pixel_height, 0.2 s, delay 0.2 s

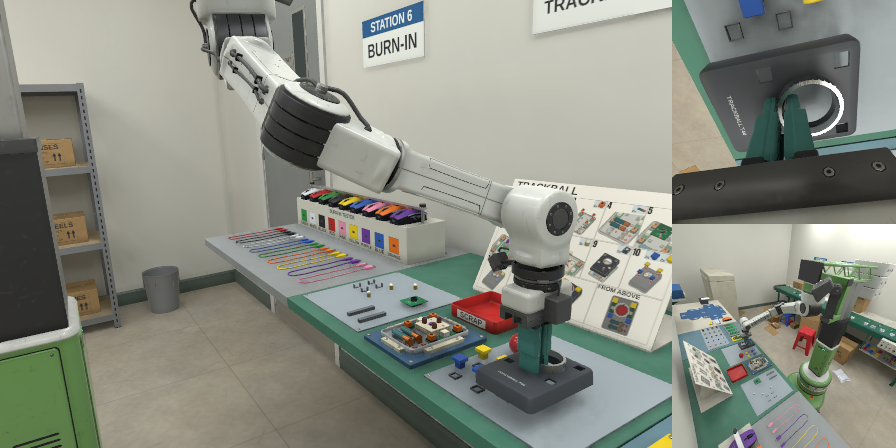R 276 370 658, 0 100 1, 87 0 49, 9. Base. Camera 440, -1 22 98, 100 5 0

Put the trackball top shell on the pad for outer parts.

R537380041499500500491 B500500500
